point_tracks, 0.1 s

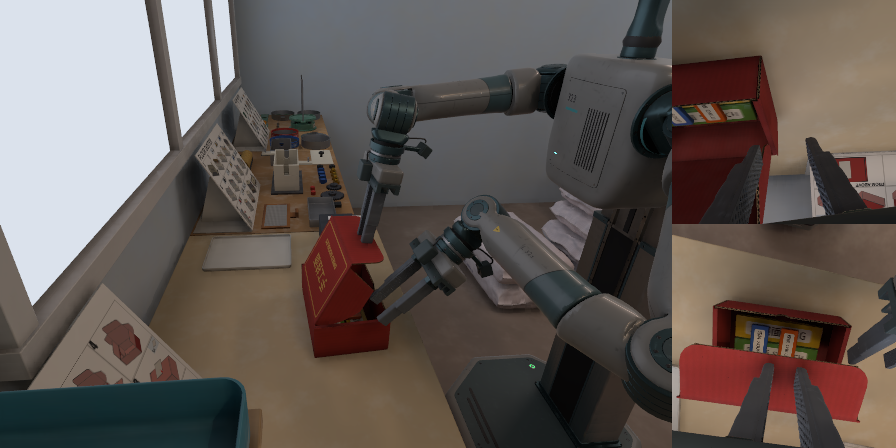R 64 21 890, -19 89 42, 17 45 -88, 24. L 89 163 811, -70 66 25, 17 51 -85, 50. Base. Camera 644, 1 -89 -45
0: (377.5, 180.5, 0.840)
1: (362.3, 227.9, 0.909)
2: (367.1, 237.4, 0.870)
10: (426.9, 267.2, 0.781)
11: (385.3, 318.7, 0.782)
12: (375.8, 294.5, 0.841)
base: (0.000, 0.000, 0.000)

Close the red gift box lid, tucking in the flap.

0: (377.2, 181.1, 0.840)
1: (361.9, 228.4, 0.910)
2: (366.7, 238.0, 0.871)
10: (414.8, 269.9, 0.730)
11: (378.4, 328.2, 0.747)
12: (369.1, 300.5, 0.804)
